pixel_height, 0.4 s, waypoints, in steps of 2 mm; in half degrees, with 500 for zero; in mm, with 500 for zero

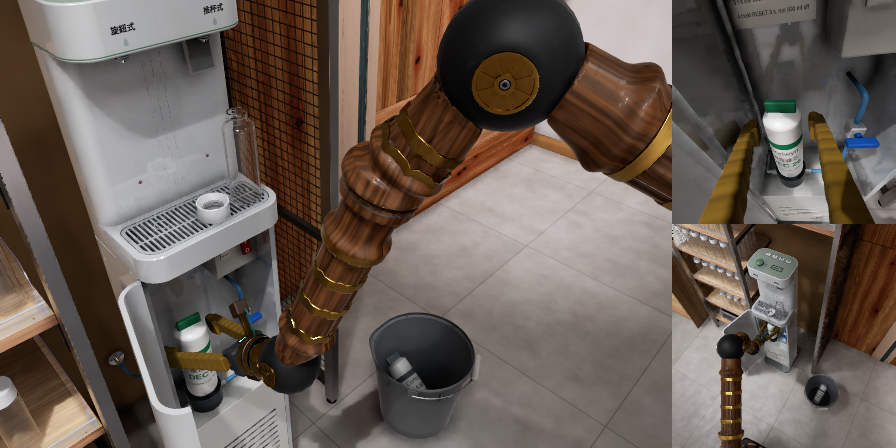R -287 818 738, -67 47 57, 64 -1 76, 90. Camera 1403, 0 59 81, 100 0 0

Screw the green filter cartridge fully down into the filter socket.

R221346320500500500500
